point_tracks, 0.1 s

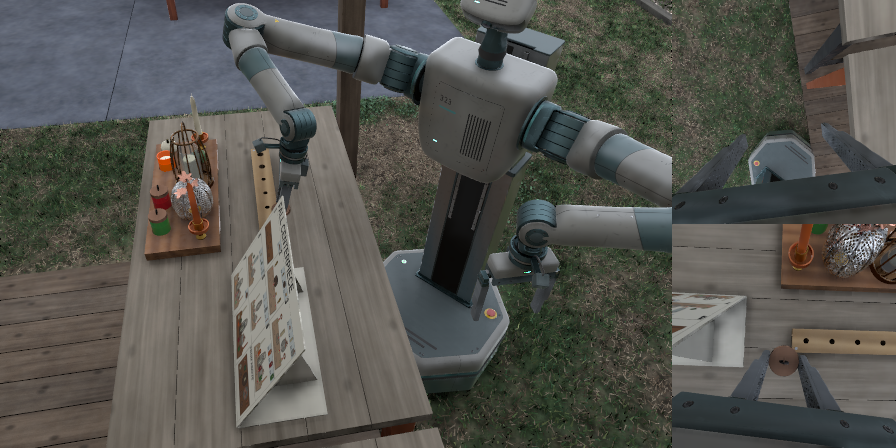R -146 -46 1380, -22 71 66, -7 -69 72, 49. L 372 188 1135, 0 73 69, -99 10 -11, 128. Base. Camera 1065, 2 -72 -70
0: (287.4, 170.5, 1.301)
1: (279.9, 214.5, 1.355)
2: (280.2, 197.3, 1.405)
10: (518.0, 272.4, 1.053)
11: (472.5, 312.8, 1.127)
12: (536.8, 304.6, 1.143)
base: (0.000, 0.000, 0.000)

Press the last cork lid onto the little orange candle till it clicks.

0: (277.1, 145.0, 1.293)
1: (270.3, 189.1, 1.352)
2: (270.7, 174.7, 1.395)
10: (518.2, 272.3, 1.053)
11: (472.8, 312.8, 1.128)
12: (537.1, 304.4, 1.143)
